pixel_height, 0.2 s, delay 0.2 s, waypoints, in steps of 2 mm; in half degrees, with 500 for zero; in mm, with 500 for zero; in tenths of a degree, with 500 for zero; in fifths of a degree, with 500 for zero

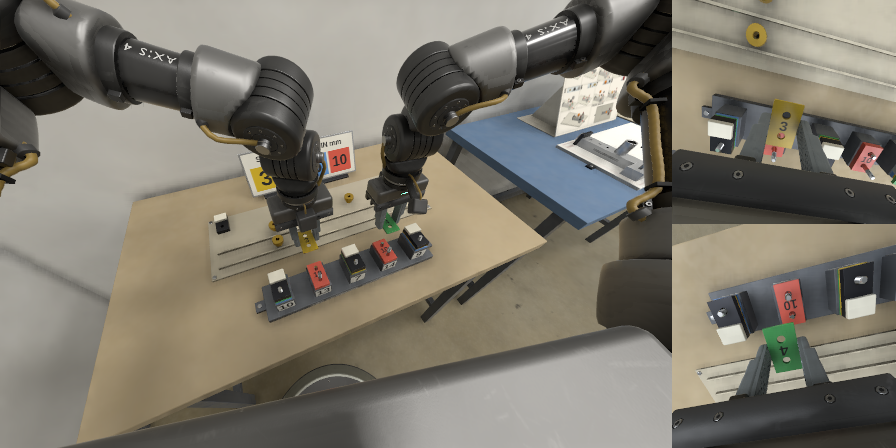R 119 395 337, 0 100 1, -92 0 -38, 33. L -65 396 289, 0 100 1, 92 0 38, 33. Base. Head -10 50. Camera 1364, 0 77 64, 100 0 0

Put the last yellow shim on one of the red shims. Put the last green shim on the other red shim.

R388236479499500500467 L315260480500500500469 B500500501 E499500
